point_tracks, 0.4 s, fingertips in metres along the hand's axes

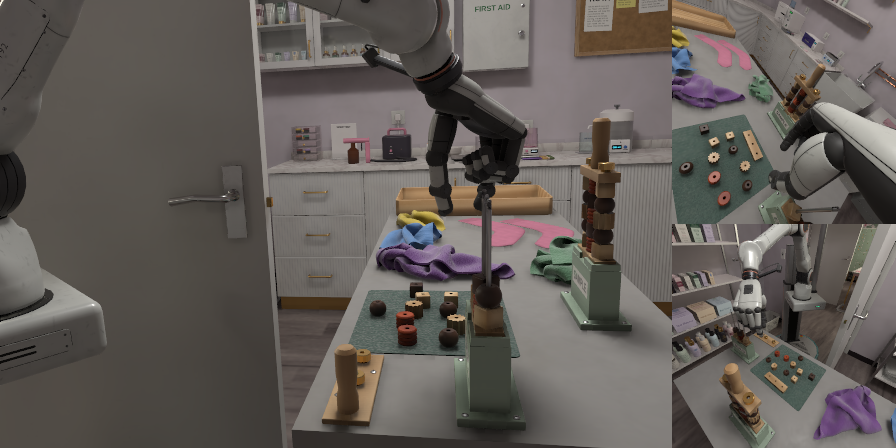R 193 -36 859, -2 95 32, 90 -12 42, 25, tips 21 34 177, 22 99 178, 9 62 105, -14 57 94, -30 56 84. Base. Camera 1187, -5 -98 -20
0: (470.9, 119.2, 0.821)
1: (450.9, 200.7, 0.850)
2: (474.8, 197.7, 0.868)
3 thumb: (0.021, 0.034, 0.177)
4 index: (0.022, 0.099, 0.178)
5 middle: (0.009, 0.062, 0.105)
6 ring: (-0.014, 0.057, 0.094)
7 little: (-0.030, 0.056, 0.084)
base: (0.000, 0.000, 0.000)

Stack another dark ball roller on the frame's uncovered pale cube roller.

0: (460.5, 171.4, 0.902)
1: (443.0, 244.3, 0.930)
2: (464.9, 240.5, 0.949)
4 index: (0.021, 0.098, 0.178)
